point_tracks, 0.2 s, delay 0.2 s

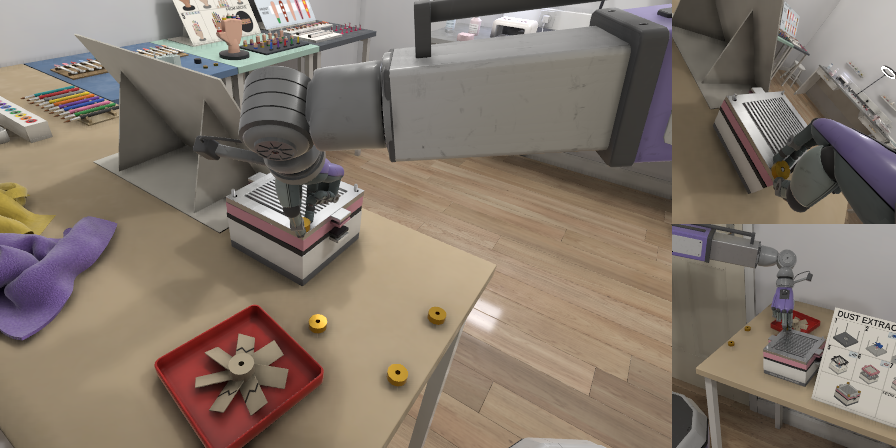R -52 -3 586, -4 81 59, 21 -57 80, 15, tips 10 32 121, 25 61 122, 6 65 123, -8 28 64, -17 31 57. Base. Camera 1216, 5 -81 -58
0: (297.6, 142.4, 0.515)
1: (295.0, 227.8, 0.571)
2: (302.0, 213.7, 0.600)
3: (0.010, 0.032, 0.121)
4: (0.025, 0.061, 0.122)
5: (0.006, 0.065, 0.123)
6: (-0.008, 0.028, 0.064)
7: (-0.017, 0.031, 0.057)
base: (0.000, 0.000, 0.000)

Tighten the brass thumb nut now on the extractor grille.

0: (299.4, 141.8, 0.516)
1: (304.0, 227.9, 0.572)
2: (296.6, 212.8, 0.601)
3: (0.009, 0.031, 0.121)
4: (0.025, 0.062, 0.123)
5: (0.006, 0.067, 0.123)
7: (-0.017, 0.031, 0.058)
